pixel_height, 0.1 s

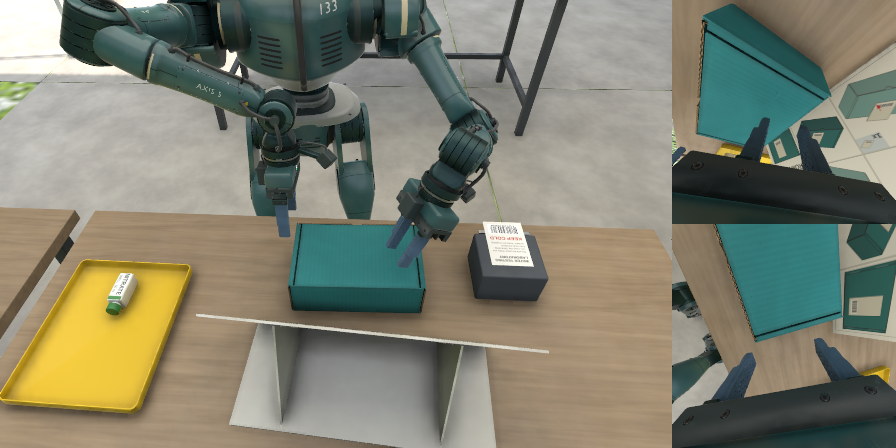R -108 597 590, 0 98 -21, -4 -21 -98, 82. L 97 600 502, -43 87 -22, 32 -8 -94, 40. Base. Camera 731, -2 72 69, 100 3 0

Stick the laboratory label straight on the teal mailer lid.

R267218134500500500500 L423232133478511501500 B500500500
